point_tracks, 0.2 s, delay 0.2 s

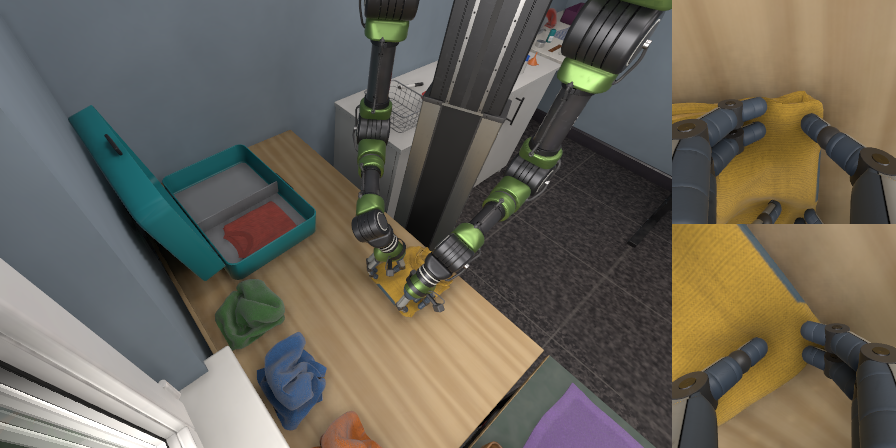R 146 150 1077, -6 64 77, -100 -3 -5, 28, tips 0 -23 145, 12 22 146, -12 22 147. L 221 236 1008, -1 63 77, -90 33 -29, 28, tips 0 23 145, 12 -22 146, -12 -22 147. Base. Camera 942, 3 -64 -77
0: (389.0, 248.8, 0.984)
1: (389.8, 271.6, 1.078)
2: (374.4, 271.2, 1.075)
3: (0.000, -0.023, 0.145)
4: (0.012, 0.022, 0.146)
5: (-0.012, 0.022, 0.147)
10: (419.6, 283.7, 0.915)
11: (404.2, 307.7, 1.002)
12: (418.2, 301.0, 1.015)
13: (0.000, 0.023, 0.145)
14: (0.012, -0.022, 0.146)
15: (-0.012, -0.022, 0.147)
base: (0.000, 0.000, 0.000)

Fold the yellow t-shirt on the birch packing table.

0: (388.8, 249.2, 0.987)
1: (385.1, 271.7, 1.079)
2: (378.7, 271.5, 1.078)
3: (0.000, 0.003, 0.134)
4: (0.012, 0.002, 0.139)
5: (-0.012, 0.001, 0.139)
10: (419.9, 284.1, 0.919)
11: (408.7, 305.8, 1.009)
12: (414.5, 303.1, 1.015)
13: (0.000, -0.003, 0.134)
14: (0.012, -0.002, 0.139)
15: (-0.012, -0.002, 0.139)
